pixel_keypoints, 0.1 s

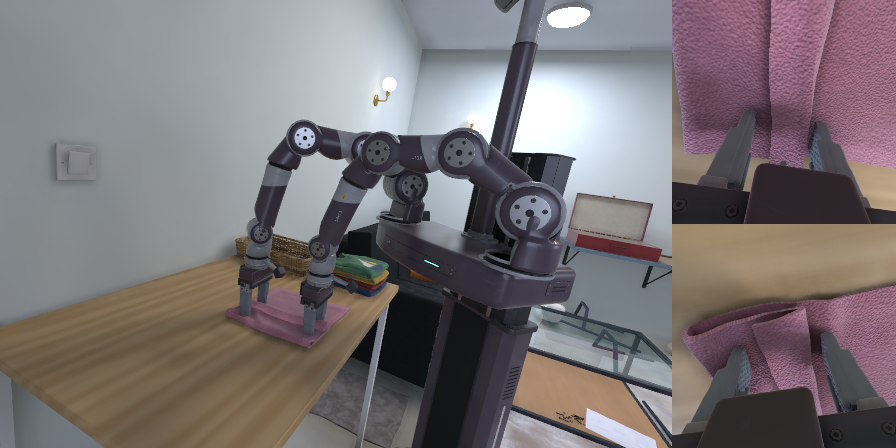R -236 233 931, -13 96 24, 40 -17 90, 65. L -59 271 873, -12 96 24, 41 -18 90, 50. Base. Camera 463, 14 -97 -19

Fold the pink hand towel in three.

R421560499407628495428610504 L482585500482638496472654505 B500500500
